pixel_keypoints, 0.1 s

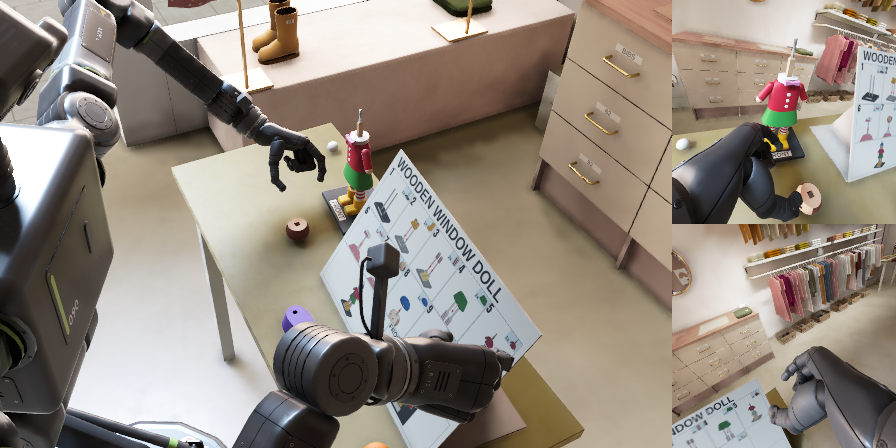R 147 135 734, 29 -2 96, 92 28 -28, 24, tips 15 20 124, 15 74 125, 6 43 74, -10 40 66, -21 39 60. L -70 -85 1361, 26 97 0, -93 25 -27, 44, tips 15 -6 120, 15 -87 121, 6 -44 74, -10 -40 66, -22 -39 59. Base. Camera 982, 1 -72 -70

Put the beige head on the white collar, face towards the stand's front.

R619719500610671501654692499t500500500i500500500m500500500l500500500 L453368514447455512475449506t500500500m500500499r500499499l501500500
